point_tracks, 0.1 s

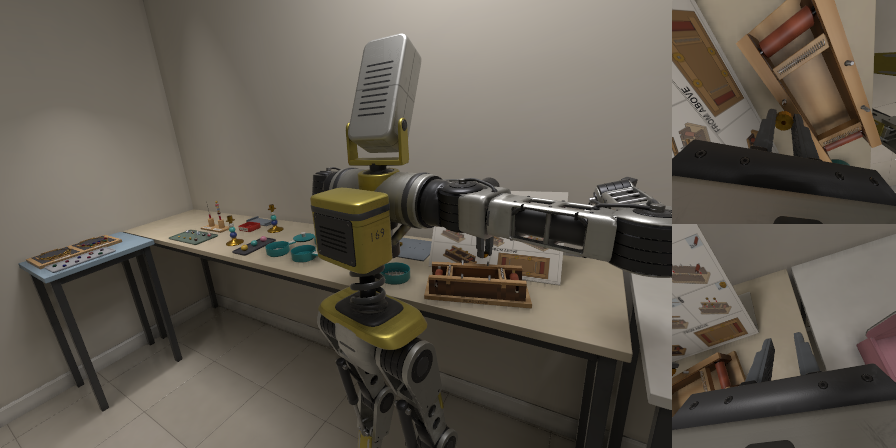R 686 37 866, 52 45 72, 77 11 -63, 29. L 475 92 1104, 10 94 31, -91 22 -35, 22. Base. Camera 592, -11 -95 -31
0: (611.5, 215.5, 0.779)
1: (596.7, 236.5, 0.881)
2: (621.4, 239.2, 0.850)
10: (484.6, 216.0, 1.067)
11: (478.4, 253.3, 1.096)
12: (488.5, 250.1, 1.111)
base: (0.000, 0.000, 0.000)

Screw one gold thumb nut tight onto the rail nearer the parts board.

0: (611.5, 215.5, 0.779)
1: (596.6, 236.5, 0.881)
2: (621.3, 239.2, 0.850)
10: (484.8, 216.0, 1.068)
11: (481.6, 252.6, 1.101)
12: (486.5, 250.9, 1.108)
